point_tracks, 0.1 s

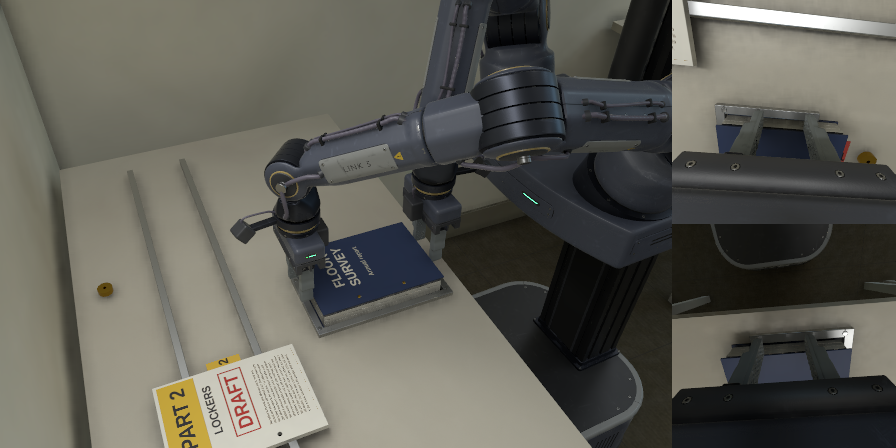R 159 34 1067, 3 75 66, 39 60 -70, 47. L -58 95 998, 0 76 65, -39 -60 70, 46. Base. Camera 1510, 0 -76 -65
0: (431.5, 188.1, 0.987)
1: (417.0, 230.8, 1.090)
2: (435.8, 254.6, 1.043)
10: (296.5, 224.9, 0.921)
11: (292.4, 267.9, 1.021)
12: (306.4, 294.8, 0.975)
base: (0.000, 0.000, 0.000)

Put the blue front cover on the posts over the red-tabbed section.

0: (429.0, 191.4, 0.990)
1: (413.9, 234.6, 1.091)
2: (432.4, 258.3, 1.044)
10: (298.6, 228.7, 0.927)
11: (295.7, 270.7, 1.029)
12: (309.7, 297.4, 0.982)
